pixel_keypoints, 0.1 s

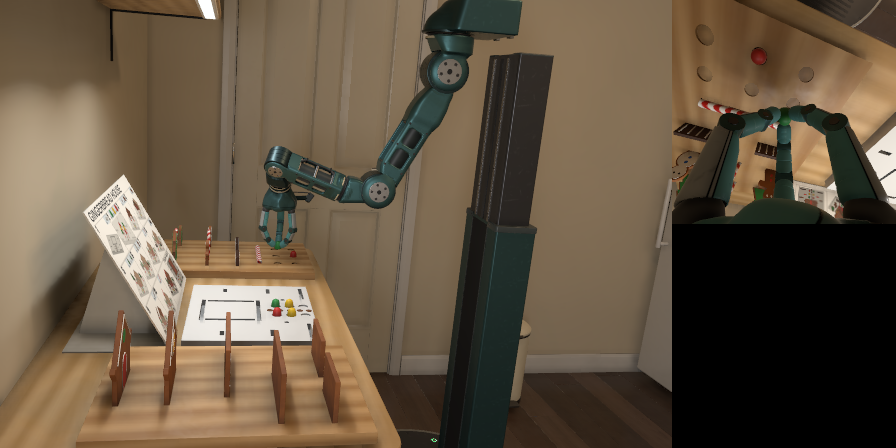R -160 48 1674, -7 97 25, -2 25 -97, 13, tips 0 -14 153, 14 8 153, -13 8 153. Base. Camera 513, 7 -97 -22

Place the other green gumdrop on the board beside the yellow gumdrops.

R446466469444530465445534472t500503499i495497498m505497498 B500500500
